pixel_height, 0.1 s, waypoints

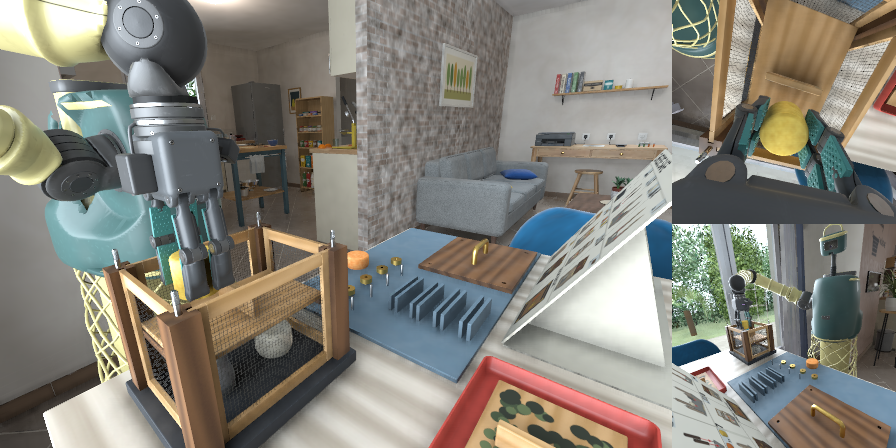R -161 148 326, 0 100 -1, 76 -1 -65, 47. Base. Camera 328, -1 29 96, 100 3 0

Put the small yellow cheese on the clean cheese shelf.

R199298144500500500496 B500500500
